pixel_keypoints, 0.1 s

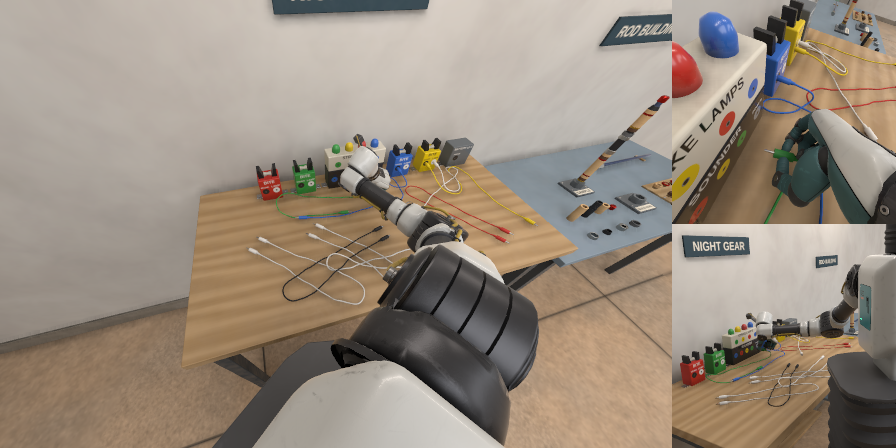R 133 -146 905, -23 33 91, 95 -13 29, 1, tips 18 35 106, 19 57 108, 7 45 63, -10 43 56, -22 42 51. Base. Head -51 49. Camera 627, 1 -65 -76

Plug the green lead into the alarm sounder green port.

R545415502532441505534441501t500504498i501495498m500500500r500500500l500500500 B500500500
